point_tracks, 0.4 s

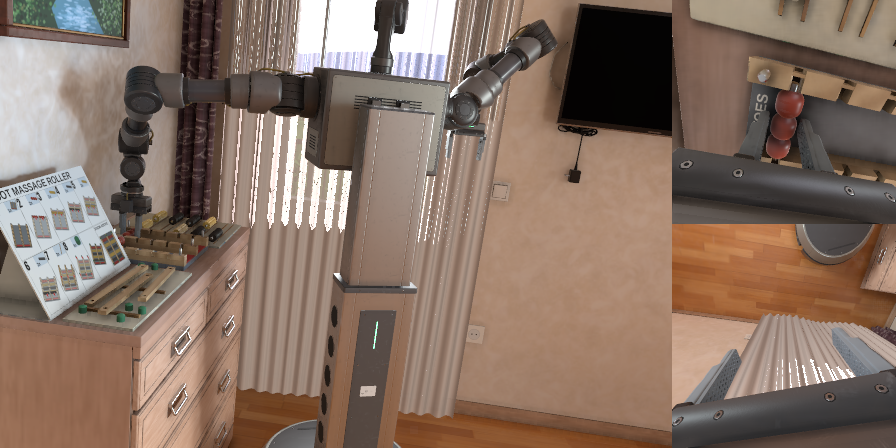R 453 -243 2254, -11 96 24, -96 -4 -28, 110. L -632 30 1949, -11 97 23, 99 13 -7, 35. Base. Camera 601, 11 -96 -24
0: (468.1, 120.8, 2.225)
1: (479.0, 155.9, 2.272)
2: (446.0, 153.3, 2.236)
10: (130.8, 194.6, 1.921)
11: (137.9, 233.9, 1.947)
12: (120.7, 231.5, 1.951)
base: (0.000, 0.000, 0.000)

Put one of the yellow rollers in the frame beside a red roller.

0: (468.1, 120.8, 2.225)
1: (479.1, 156.0, 2.272)
2: (446.1, 153.4, 2.236)
10: (132.4, 181.6, 1.924)
11: (141.1, 221.3, 1.950)
12: (120.6, 218.4, 1.955)
